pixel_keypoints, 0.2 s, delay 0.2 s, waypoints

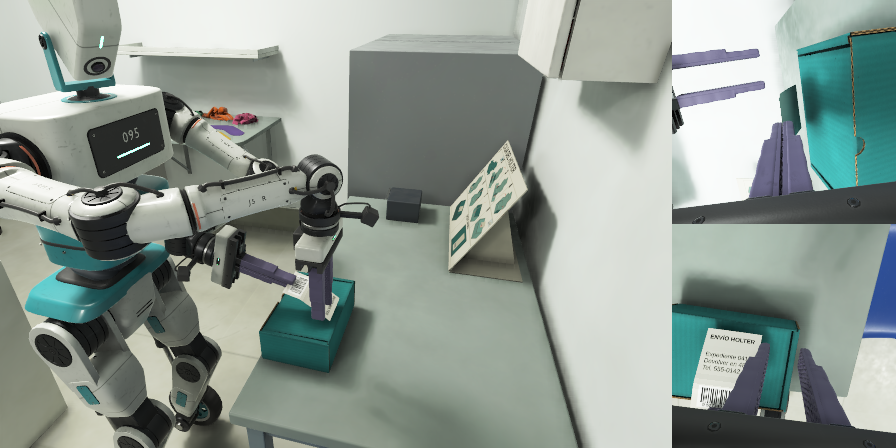R -26 154 772, 0 88 47, -27 45 -85, 34. L -99 119 860, 93 34 -11, -24 82 51, 0. Base. Camera 650, 0 -88 -47

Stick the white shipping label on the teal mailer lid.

R485536546490600543483625546 L401562510450599511453586507 B500500500
